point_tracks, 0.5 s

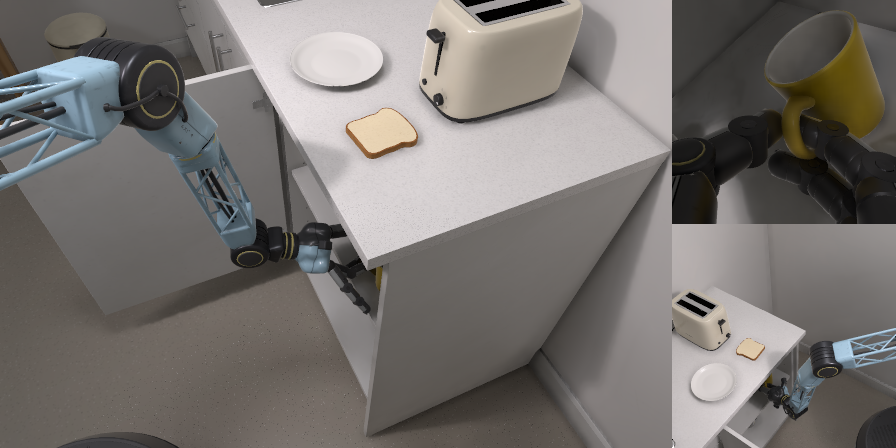R 76 65 1217, 94 9 34, -7 99 -7, 0, tips 0 -11 175, 30 126 155, 0 11 175, -30 -1 167. Camera 1583, 0 -63 -77
0: (318.5, 247.4, 1.177)
1: (368.4, 246.9, 1.218)
2: (367.9, 255.6, 1.216)
3: (0.000, -0.011, 0.175)
4: (0.030, 0.126, 0.155)
5: (0.000, 0.011, 0.175)
6: (-0.030, -0.001, 0.167)

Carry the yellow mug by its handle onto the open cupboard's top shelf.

0: (318.6, 247.8, 1.179)
1: (368.5, 247.2, 1.219)
2: (368.0, 255.9, 1.218)
5: (0.000, 0.002, 0.169)
6: (-0.030, 0.004, 0.170)
